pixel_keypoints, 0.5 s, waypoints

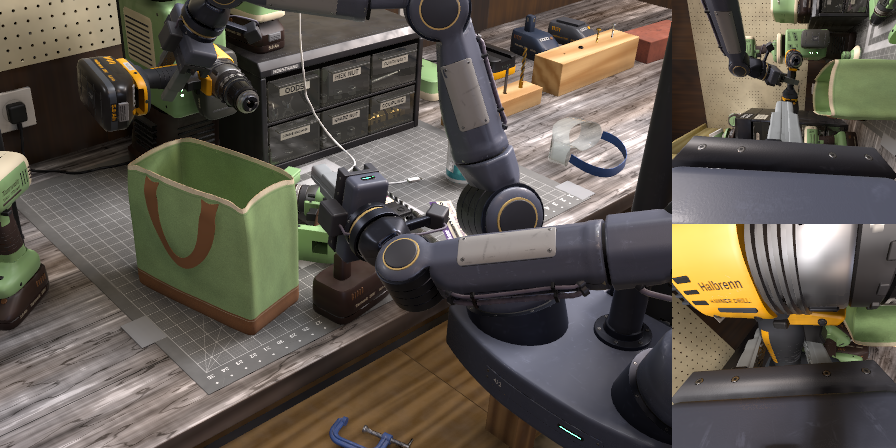R -278 -232 1392, -53 58 62, 32 81 -49, 44. L -18 -64 1107, -46 -53 71, -12 83 54, 0. Camera 839, 1 -86 -52

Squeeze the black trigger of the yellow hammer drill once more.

R349249574319303569324337573 L530498500484437501486414499
